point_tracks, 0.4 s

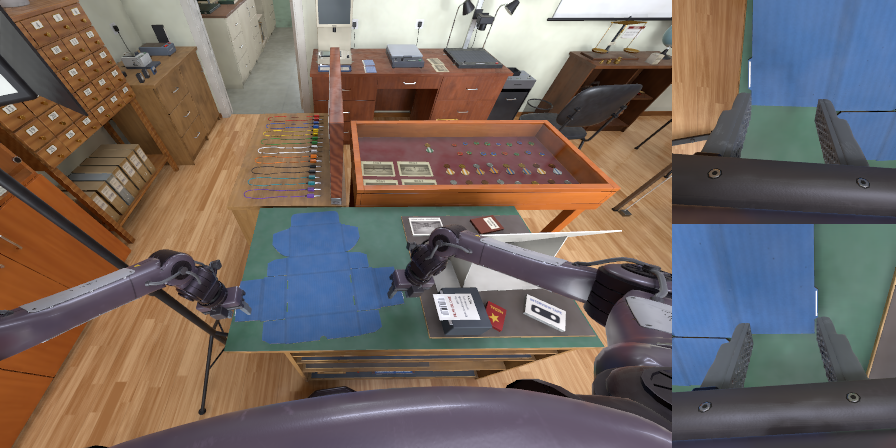R 201 222 775, -17 63 75, 98 2 21, 50. L -294 266 739, 17 61 78, 98 -19 -7, 50. Base. Camera 787, 0 -63 -78
0: (414.2, 275.1, 0.684)
1: (388.1, 293.5, 0.768)
2: (408.6, 292.6, 0.782)
10: (215.7, 296.2, 0.646)
11: (248.7, 309.1, 0.737)
12: (226.6, 313.0, 0.742)
base: (0.000, 0.000, 0.000)

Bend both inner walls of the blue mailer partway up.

0: (409.5, 270.0, 0.701)
1: (383.4, 288.8, 0.785)
2: (408.1, 287.7, 0.799)
10: (219.4, 289.2, 0.664)
11: (252.4, 302.5, 0.755)
12: (225.7, 306.9, 0.759)
